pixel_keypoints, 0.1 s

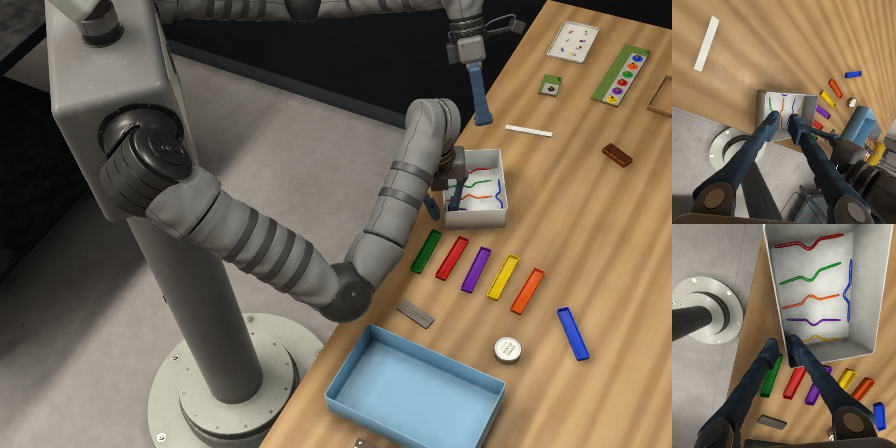R 211 -27 1619, 18 59 79, 98 -9 -16, 16. L 287 -211 1613, 23 91 35, -12 38 -92, 14. Camera 1307, -11 -62 -78

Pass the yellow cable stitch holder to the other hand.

R601425505 L635249500
